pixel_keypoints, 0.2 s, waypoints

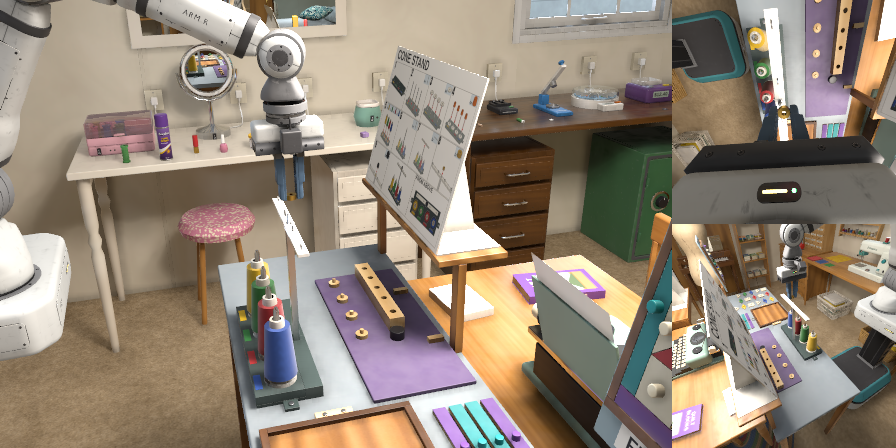R -75 -54 1072, 3 92 39, 97 -13 21, 17. Camera 671, -3 -92 -39

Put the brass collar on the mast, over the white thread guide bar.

R447358503442464503461460502
